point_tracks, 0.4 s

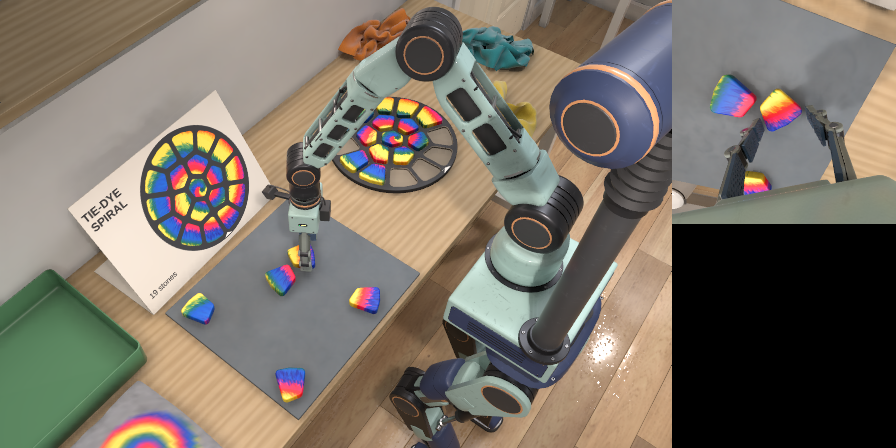R -62 57 1435, 0 61 79, 10 -79 60, 75. Base. Camera 1224, 0 -60 -80
0: (305.6, 215.5, 1.340)
1: (304.8, 265.4, 1.407)
2: (310.3, 231.4, 1.464)
base: (0.000, 0.000, 0.000)

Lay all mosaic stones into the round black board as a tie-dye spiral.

0: (305.7, 216.7, 1.341)
1: (305.3, 263.7, 1.413)
2: (309.9, 234.3, 1.461)
